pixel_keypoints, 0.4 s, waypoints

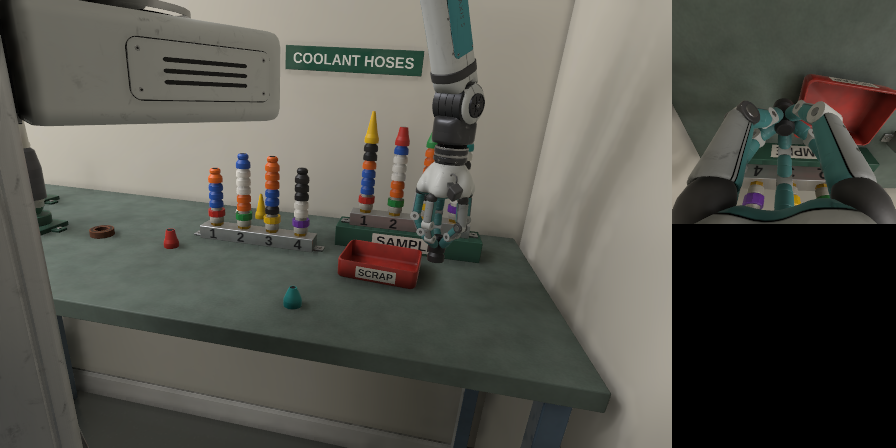R 199 28 777, -5 94 33, -48 -32 82, 18, tips 0 -15 146, 16 -6 146, 11 14 146, -10 15 146, -16 -5 145. Base. Camera 1231, 6 -94 -33

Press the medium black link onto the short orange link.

R542362530545459520530448537t500534470i456517452m472463453r527462453l543513455 B500500500
